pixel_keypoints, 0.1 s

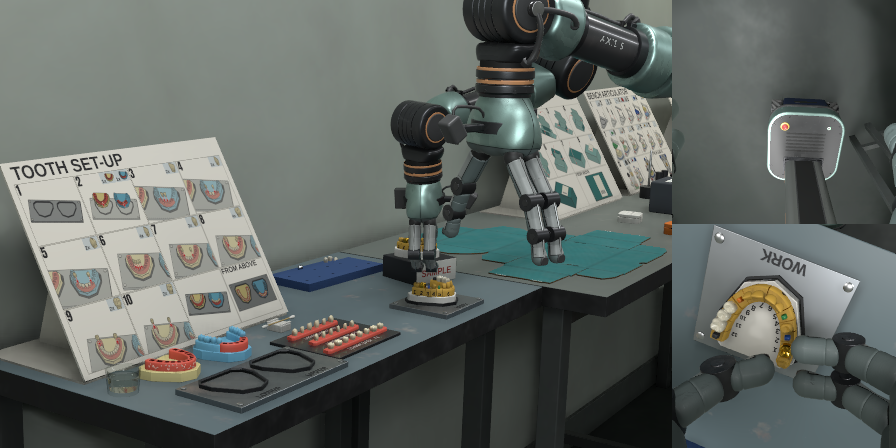R 146 70 1783, 7 95 31, -21 31 -92, 9, tips 0 -14 130, 12 12 130, -12 12 130. L 169 13 1172, -2 98 19, -56 -17 81, 126, tips 0 75 145, 12 -74 147, -12 -74 147. Base. Camera 1293, 2 -98 -19

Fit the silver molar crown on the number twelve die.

R587439498592543498590552498t500500500i500500500m500500500 L665346500614499500709536500 B500500500
